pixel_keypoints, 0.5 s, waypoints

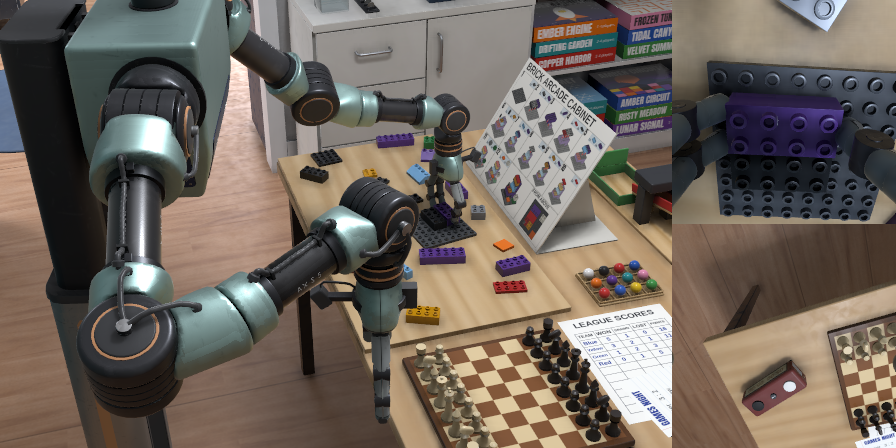R 56 186 1153, 3 84 54, 0 -54 84, 126, tips 0 -75 146, 12 74 147, -12 74 147. L 246 -32 2003, 4 84 54, 41 48 -78, 58, tips 0 37 145, 12 -37 146, -12 -37 146. Base. Camera 1107, -3 -84 -54

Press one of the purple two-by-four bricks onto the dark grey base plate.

R541604499544776499539660499 L609419505615498508601479502t500474493i500521496m500521496 B500500500
